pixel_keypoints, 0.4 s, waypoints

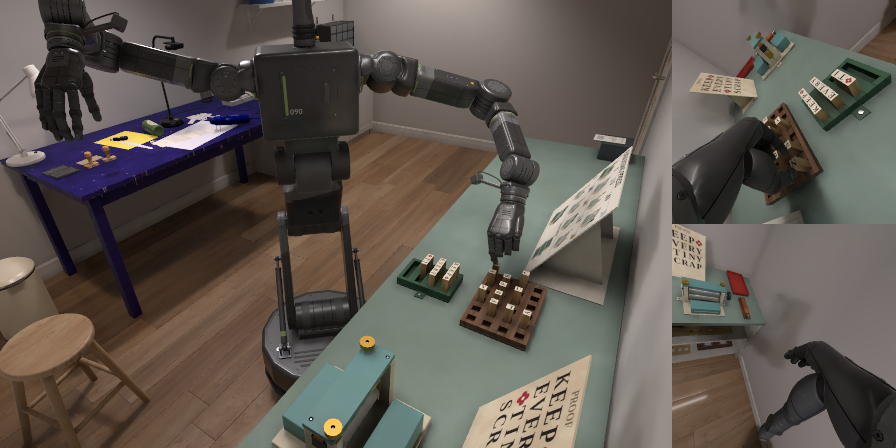R -490 -195 817, 4 85 52, 13 51 -85, 96, tips 15 -12 123, 21 106 124, 4 106 125, -13 107 122, -28 104 102. L 414 82 1064, 14 88 45, 57 -44 69, 10, tips 15 -29 125, 15 -65 125, 7 -43 74, -10 -41 65, -21 -39 60. Base. Camera 722, -3 -85 -52

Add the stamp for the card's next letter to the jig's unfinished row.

R229254499262338500240365500 L659498513660553514656565510t500498500i500501500m500500500r500500500l500500500 B500500500
